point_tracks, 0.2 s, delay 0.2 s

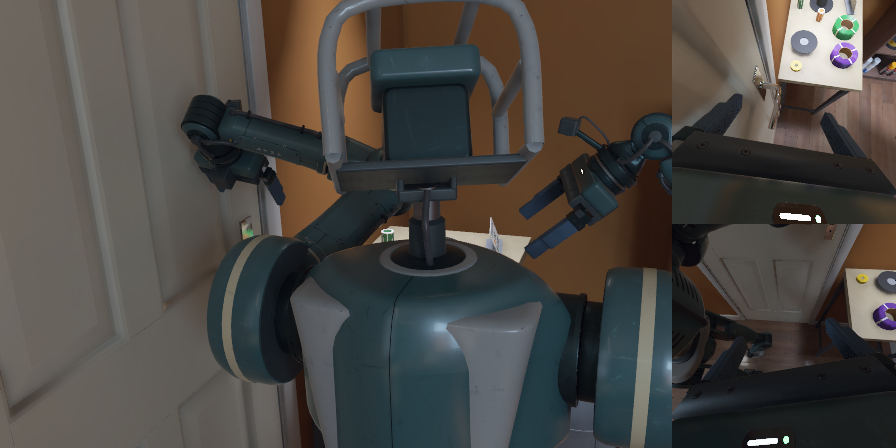R 285 6 1045, -68 59 43, 16 -46 87, 110. L -153 -59 1283, 23 49 84, 90 21 -37, 110. Base. Camera 719, -6 -94 -32
0: (600.7, 176.4, 0.993)
1: (535.0, 249.4, 0.989)
2: (527.9, 207.7, 1.102)
10: (224.9, 151.5, 1.182)
11: (281.0, 197.0, 1.259)
12: (218.4, 182.8, 1.307)
base: (0.000, 0.000, 0.000)

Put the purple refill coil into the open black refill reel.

0: (601.2, 176.3, 0.994)
1: (535.5, 249.3, 0.989)
2: (528.3, 207.7, 1.102)
10: (225.4, 151.2, 1.182)
11: (281.4, 196.9, 1.259)
12: (218.7, 182.5, 1.307)
base: (0.040, -0.044, 0.087)
